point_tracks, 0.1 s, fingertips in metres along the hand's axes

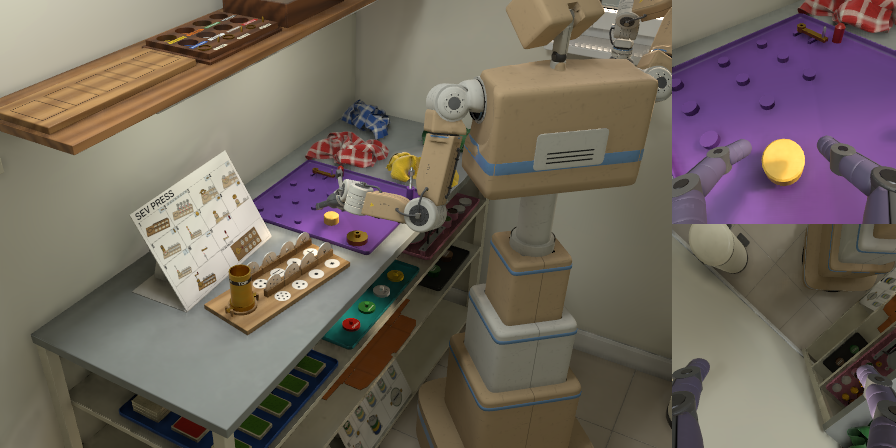R 877 -391 2422, 0 85 53, -98 11 -16, 126, tips 0 -74 146, 0 74 147. L -10 -59 2381, -26 13 96, 94 -17 28, 58, tips 0 38 146, 0 -37 147. Base. Camera 1285, 0 -85 -53
0: (618.3, 63.7, 2.358)
1: (632.2, 98.1, 2.434)
2: (589.7, 101.7, 2.410)
3 thumb: (0.000, -0.074, 0.146)
4 index: (0.000, 0.074, 0.147)
10: (342.0, 197.8, 2.267)
11: (343.4, 202.0, 2.392)
12: (319.9, 206.1, 2.371)
13 thumb: (0.000, 0.038, 0.146)
14 index: (0.000, -0.037, 0.147)
base: (0.000, 0.000, 0.000)

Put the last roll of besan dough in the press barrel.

0: (618.3, 63.7, 2.358)
1: (632.2, 98.1, 2.434)
2: (589.8, 101.8, 2.410)
10: (341.3, 201.5, 2.274)
11: (342.8, 205.4, 2.400)
12: (319.2, 209.6, 2.378)
